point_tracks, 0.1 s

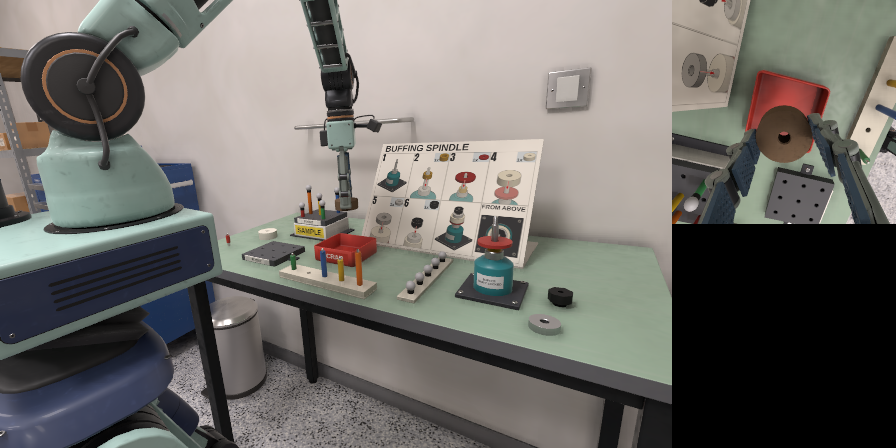R 26 -66 891, 8 96 27, -9 27 -96, 56. Base. Camera 328, -7 -96 -26
0: (341.8, 147.0, 0.859)
1: (346.2, 193.3, 0.928)
2: (344.4, 199.5, 0.855)
base: (0.000, 0.000, 0.000)

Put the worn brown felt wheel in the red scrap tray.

0: (340.3, 164.9, 0.876)
1: (344.4, 209.5, 0.940)
2: (343.1, 216.0, 0.876)
